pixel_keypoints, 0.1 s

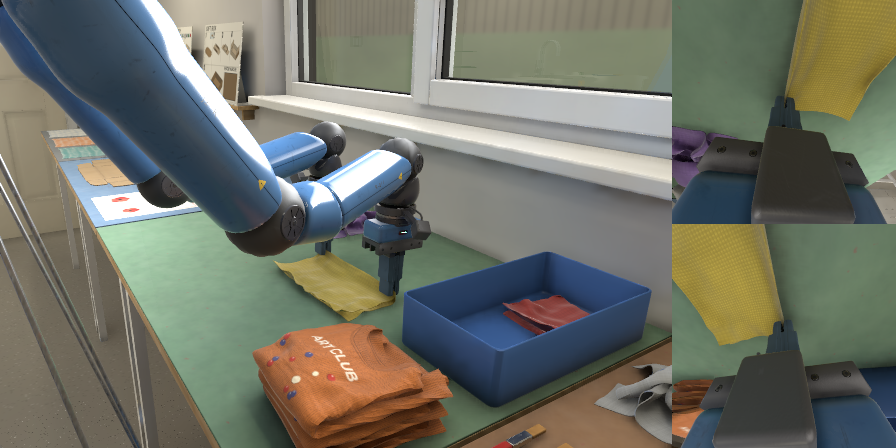R 93 110 939, -4 96 29, 84 -12 52, 2. L -27 49 1119, -4 96 29, -84 12 -53, 2. Base. Camera 1209, 0 -95 -32

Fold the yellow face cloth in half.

R558494500544594496560589504 L488451501480535499493531504 B500500500
